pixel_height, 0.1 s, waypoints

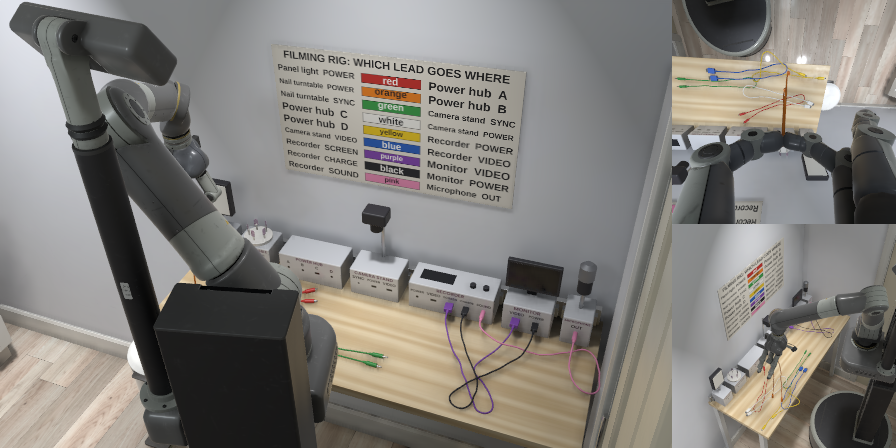R -385 915 1360, 0 100 9, -92 -4 39, 0, tips 0 -13 158, 30 101 174, 0 7 161, -30 94 176. Base. Camera 1312, -3 59 81, 100 6 0

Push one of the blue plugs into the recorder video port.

R193204396t500504498i500506495m500493496r500500500 B500500500
